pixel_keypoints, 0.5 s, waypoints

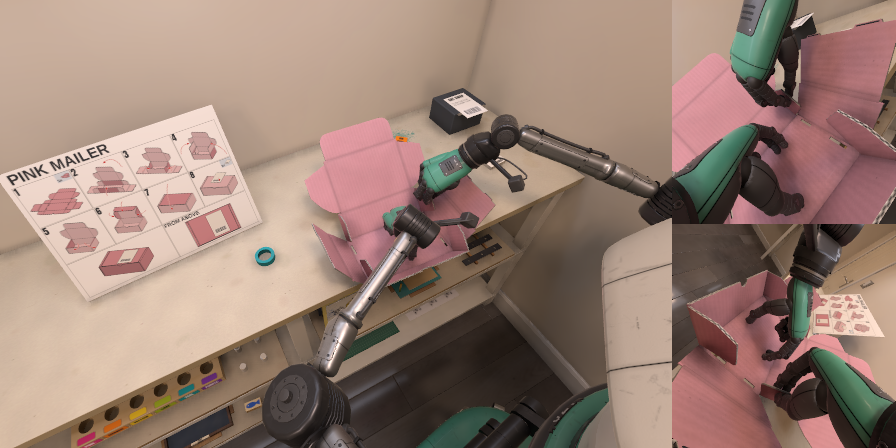R 223 -64 828, -8 36 93, -92 32 -20, 0, tips 14 39 124, 23 52 125, 7 53 125, -10 43 56, -22 42 51. L 169 39 810, 12 61 78, 6 78 -62, 67, tips 15 -5 124, 24 -88 125, 6 -86 125, -10 -40 66, -21 -39 60. Base. Camera 678, -5 -63 -77

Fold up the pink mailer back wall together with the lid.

R619453492601479496593483496t503516493i498493496m499492496r500499500l501499501 L571482526573556514566510522t501496500i500500500m501488502r500500500l500500500 B500500500
